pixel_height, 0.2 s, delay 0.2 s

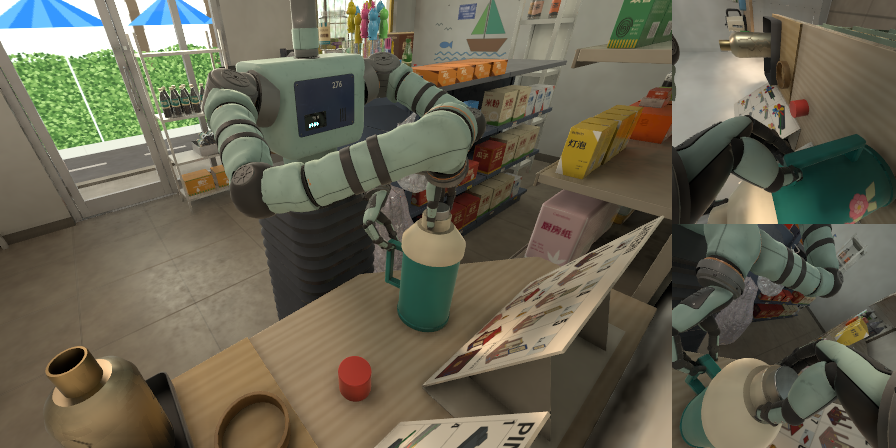R 179 301 504, 0 100 0, 54 0 84, 46, tips 15 7 105, 19 66 105, 3 66 105. L 106 400 558, 55 70 -44, 62 0 78, 12, tips 13 -25 105, 18 -49 105, 4 -50 105. Base. Camera 559, -2 53 85, 100 4 0

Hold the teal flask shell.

R437214260499467500510t499494499i500507500m500507500 L390243158500500500488t506461479i498530481m500511495 B500500500
